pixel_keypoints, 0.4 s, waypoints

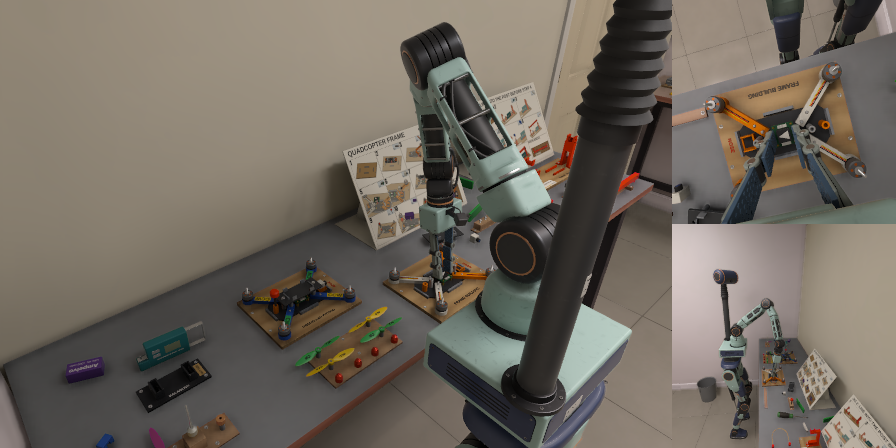R 277 113 1291, 12 90 41, -77 35 -54, 29. Base. Camera 833, -1 -85 -53

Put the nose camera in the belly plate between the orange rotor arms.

R611470482618526491603539488 B500500500
